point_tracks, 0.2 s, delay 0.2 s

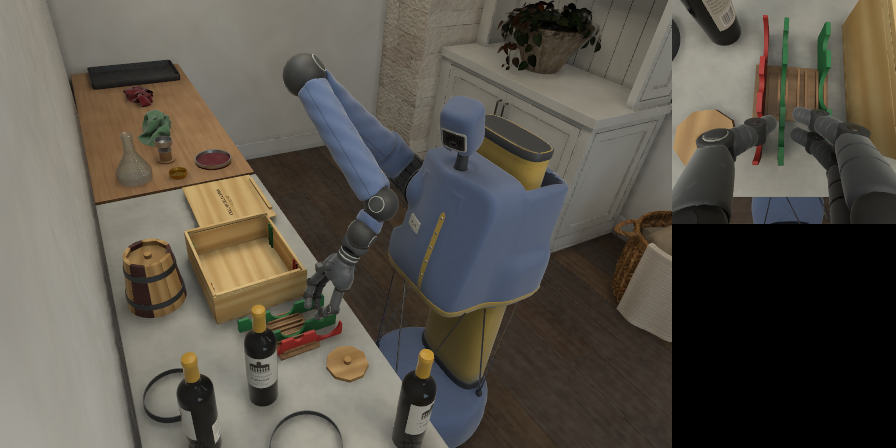R -54 236 1385, -46 80 38, -43 -58 69, 19, tips 0 -21 177, 15 20 178, -15 20 178. Base. Camera 1101, 5 -81 -59
0: (335.5, 274.3, 1.340)
1: (318.6, 311.6, 1.372)
2: (313.0, 302.0, 1.399)
3: (0.000, -0.021, 0.177)
4: (0.015, 0.020, 0.178)
5: (-0.015, 0.020, 0.178)
base: (0.000, 0.000, 0.000)

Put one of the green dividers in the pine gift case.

0: (333.6, 282.9, 1.357)
1: (316.8, 319.5, 1.389)
2: (311.4, 309.9, 1.416)
